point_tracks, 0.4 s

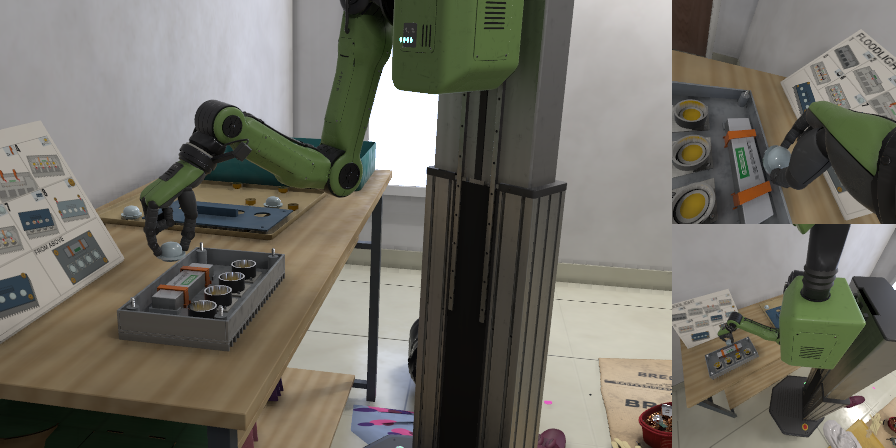R -273 36 1163, -2 96 29, -81 15 -56, 18, tips 14 24 125, 15 70 126, 7 45 63, -10 43 56. Base. Camera 461, 2 -96 -28
0: (165.8, 173.6, 1.128)
1: (180.6, 242.6, 1.173)
2: (158.6, 246.6, 1.152)
3: (0.014, 0.024, 0.125)
4: (0.015, 0.070, 0.126)
5: (0.007, 0.045, 0.063)
6: (-0.010, 0.043, 0.056)
base: (0.000, 0.000, 0.000)

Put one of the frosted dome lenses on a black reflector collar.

0: (166.0, 173.5, 1.128)
1: (176.5, 243.2, 1.169)
2: (163.1, 245.7, 1.156)
3: (0.016, 0.033, 0.123)
4: (0.016, 0.061, 0.123)
base: (0.000, 0.000, 0.181)
